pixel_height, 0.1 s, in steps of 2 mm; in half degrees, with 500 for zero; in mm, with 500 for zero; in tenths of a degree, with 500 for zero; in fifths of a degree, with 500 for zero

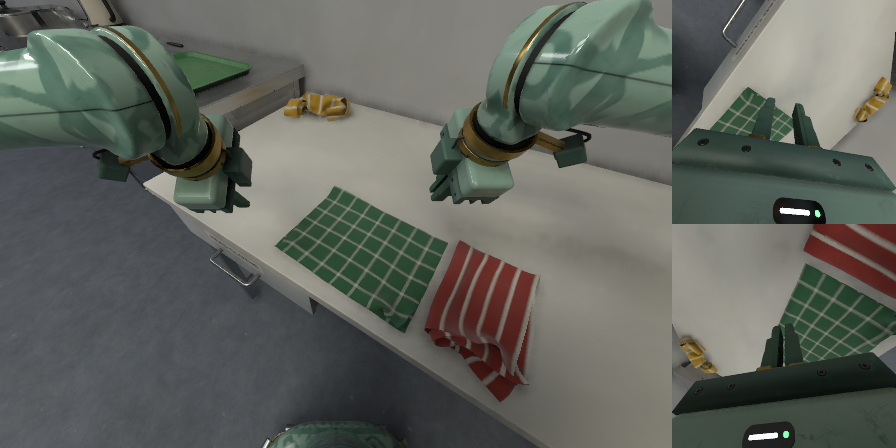R 171 251 282, -1 93 37, 1 37 -93, 5. L -156 251 279, 0 88 47, 0 -47 88, 26. Base. Head 0 50. Camera 1194, 0 77 64, 100 0 0

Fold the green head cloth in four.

R438190472500500500502 L241191472 B506486515
